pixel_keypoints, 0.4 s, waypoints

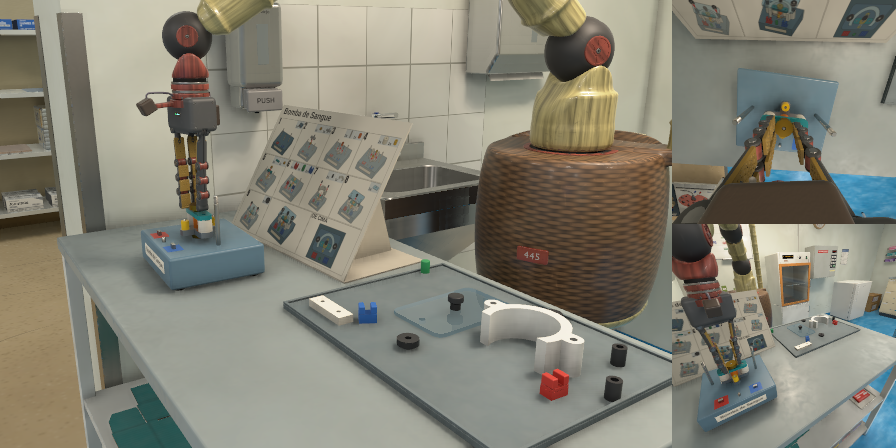R -251 -47 1132, 0 96 26, 64 20 -74, 27. Camera 401, 0 -96 -28

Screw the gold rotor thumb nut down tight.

R358360501355455506370464496
